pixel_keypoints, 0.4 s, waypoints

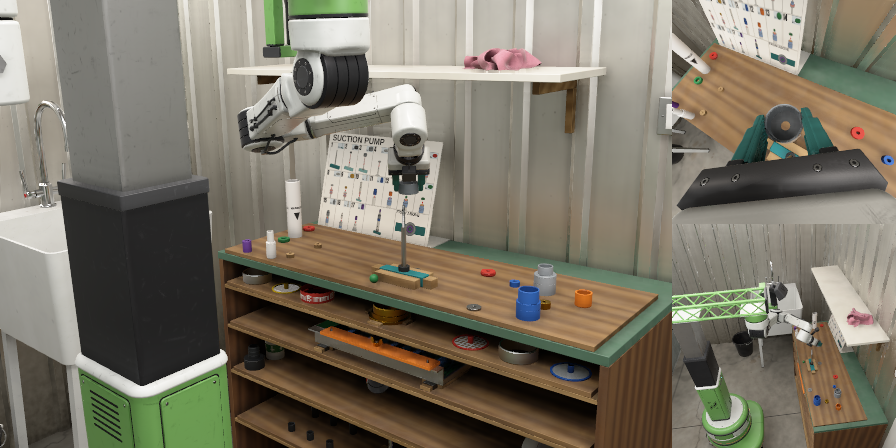R 175 -96 1753, 8 50 86, 100 -2 -8, 48. Base. Camera 607, -3 -97 -26

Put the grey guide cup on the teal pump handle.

R565398469555443471579443470 B500500500
